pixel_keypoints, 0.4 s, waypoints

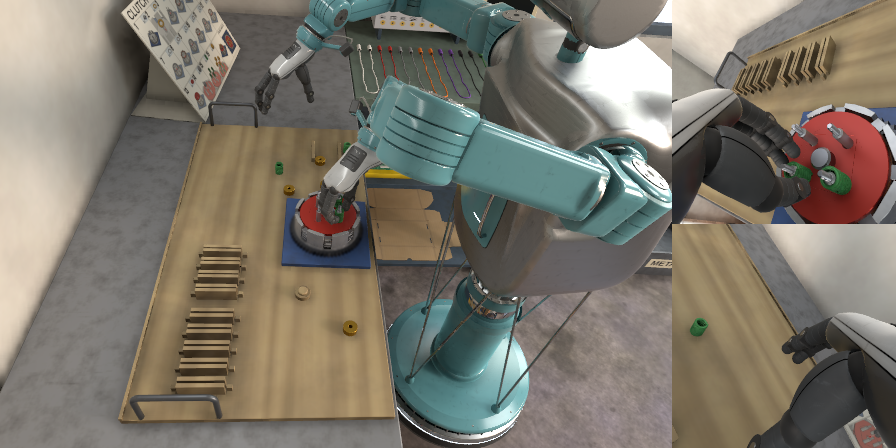R -113 -281 1069, -8 70 71, -88 28 -37, 96, tips 15 -13 123, 24 106 124, 6 106 125. L 6 -26 866, -7 69 72, 67 -50 55, 21, tips 15 -29 125, 23 -64 126, 7 -65 126. Base. Camera 1552, 8 -69 -72

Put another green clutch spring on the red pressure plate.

R448263466464331467431346470t500520502i500480501m500483500 L508385460510457466493475462t500500500m500501500 B500500500
